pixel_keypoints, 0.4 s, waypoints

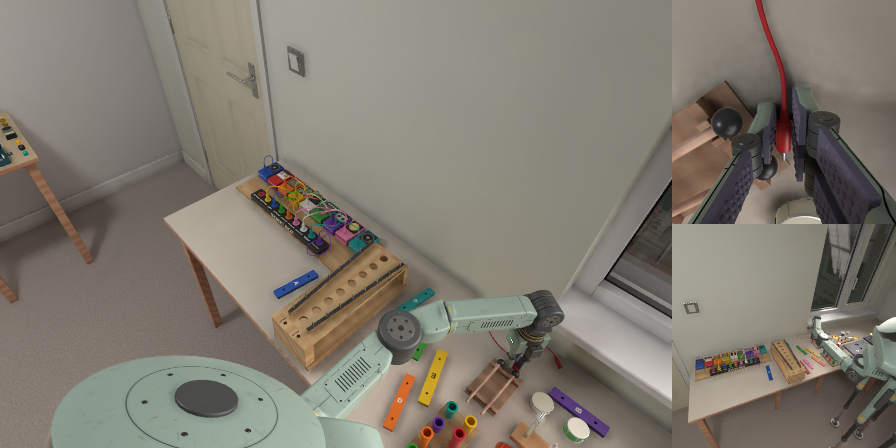R 488 376 1169, 1 72 70, 99 -13 12, 11. Base. Camera 1108, -1 -72 -70

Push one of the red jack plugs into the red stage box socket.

R691661490673698491681695491 B500500500
